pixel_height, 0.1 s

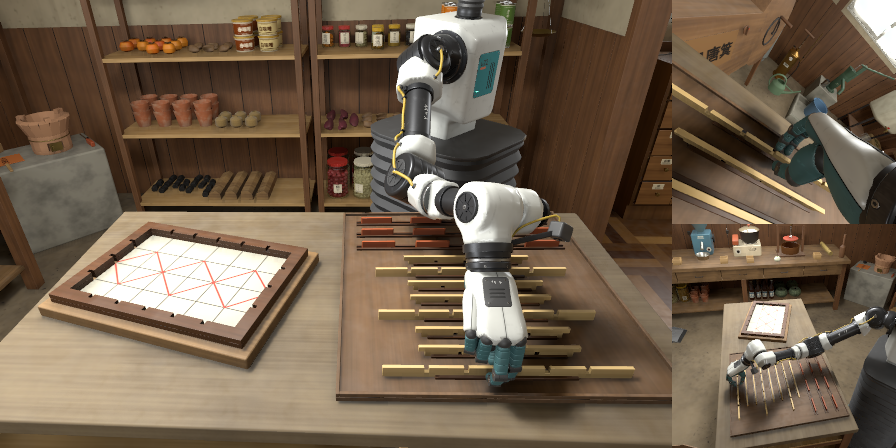R 212 503 466, 0 100 0, -3 0 -100, 15, tips 15 31 125, 22 61 126, 4 62 125, -9 38 59, -21 38 55. Base. Camera 531, -1 50 87, 100 3 0

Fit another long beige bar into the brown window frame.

R496365027500500500498t500504500i500498500m500497500r500500500l501500500 B500500500
